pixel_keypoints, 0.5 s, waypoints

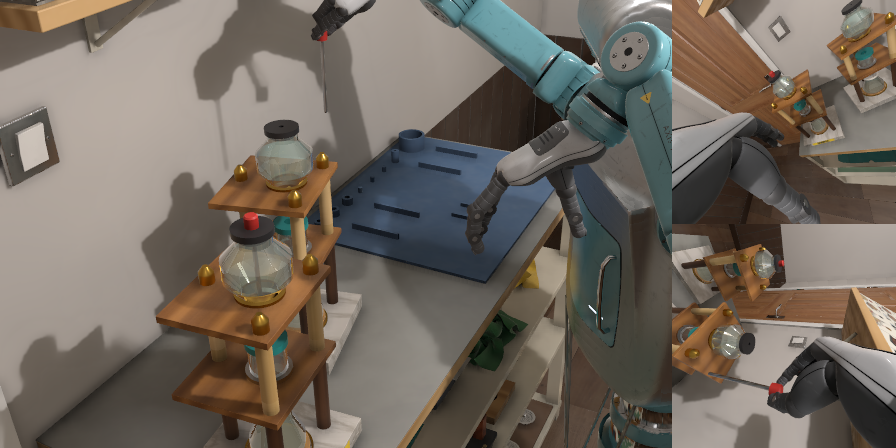R -18 -297 1249, -52 42 75, -62 42 -66, 5, tips 16 34 125, 15 62 126, 7 45 62. L 217 10 920, 6 87 50, 99 -9 4, 96, tips 15 12 123, 21 -106 124, 4 -106 125. Base. Camera 878, -6 -87 -50

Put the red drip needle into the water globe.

R483136426447207431437212433t500508498i501492497m500500500 L696367500739505500639518500 B500500500
